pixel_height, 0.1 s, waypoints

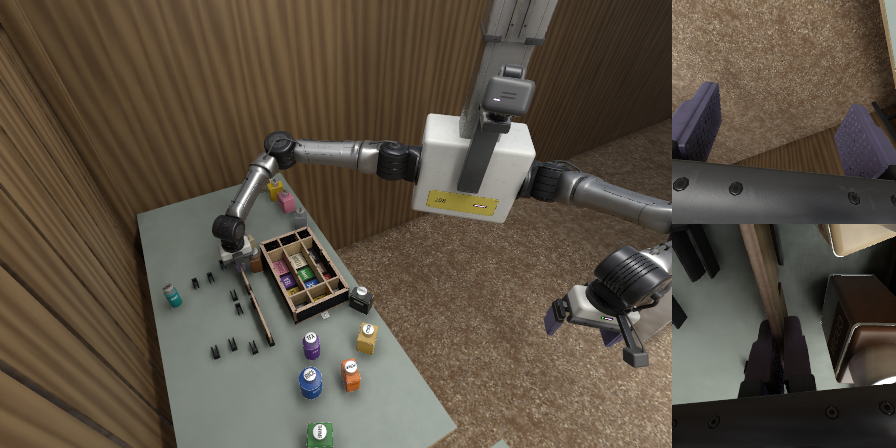R -319 914 738, 0 100 0, 88 0 47, 5. L 479 627 347, 0 100 0, -97 0 23, 94. Camera 961, 0 70 72, 100 0 0

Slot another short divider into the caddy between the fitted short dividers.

R235253104500501499495 L578329334
